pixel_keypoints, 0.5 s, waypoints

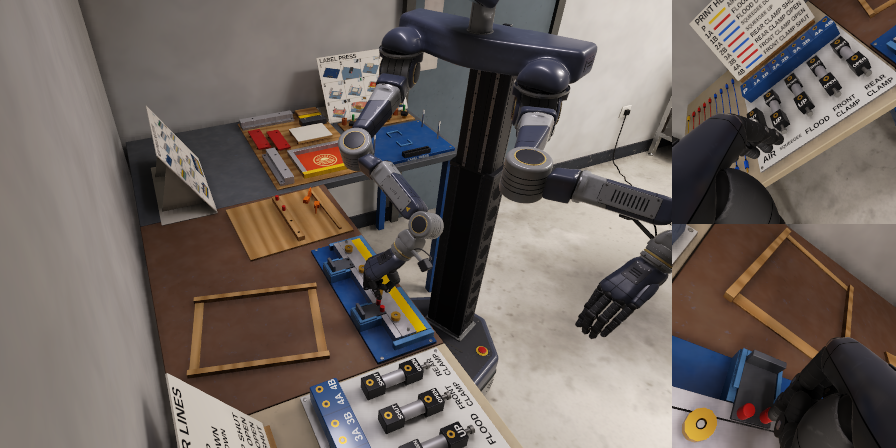R 113 189 1303, 1 80 60, -99 10 -11, 0, tips 21 44 80, 18 45 124, 6 44 74, -10 40 67, -23 39 60. L 537 181 983, 1 80 60, 91 -26 33, 96, tips 15 12 123, 21 -106 124, 4 -106 125, -13 -107 122, -28 -104 102. Base. Camera 1014, -1 -80 -60

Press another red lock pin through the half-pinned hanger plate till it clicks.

R545560511547609510540610510t501501500i499504501m500500500r500500500l500500500 L786567500 B500500500
